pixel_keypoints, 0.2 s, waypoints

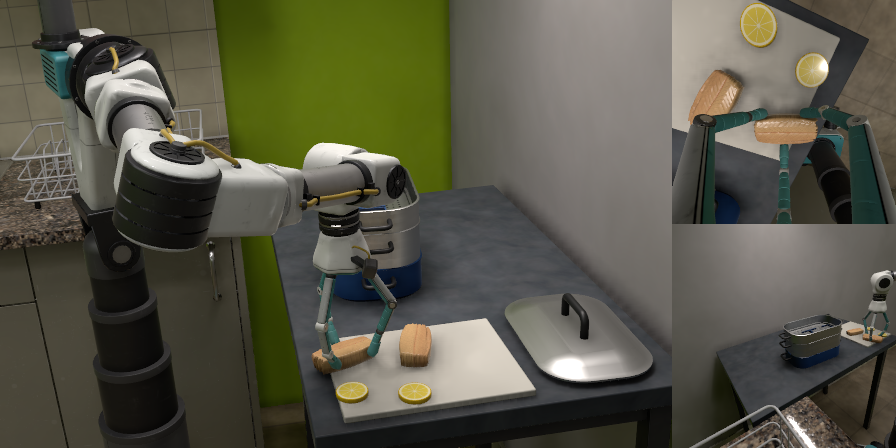R 19 196 1289, 6 93 37, -100 6 3, 60, tips 0 -35 199, 31 17 199, -34 20 199. Base. Camera 1527, -7 -93 -37

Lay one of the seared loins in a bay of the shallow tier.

R506581500532684500490688500t500508498i491497498m512492498
